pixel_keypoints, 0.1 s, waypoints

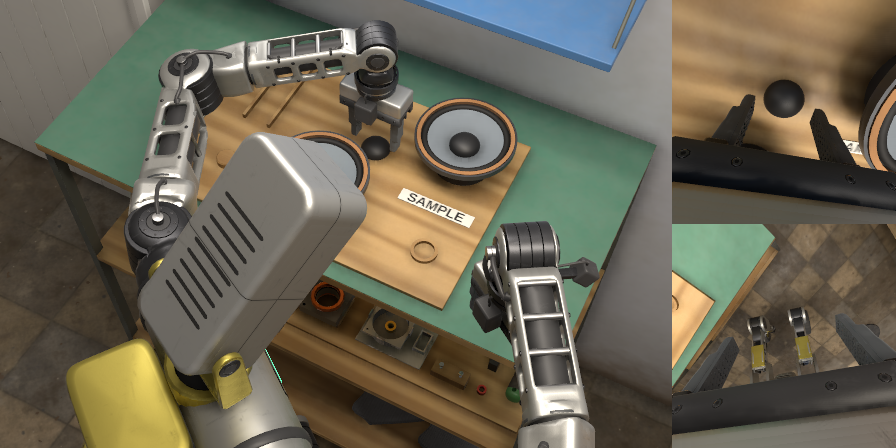R 211 146 1192, 3 56 83, 43 74 -52, 110. L 67 -150 1585, 3 56 83, 86 40 -30, 63. Base. Camera 1279, -3 -56 -83

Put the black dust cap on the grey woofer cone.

R677599500 L539304508560388507517360507 B500500500
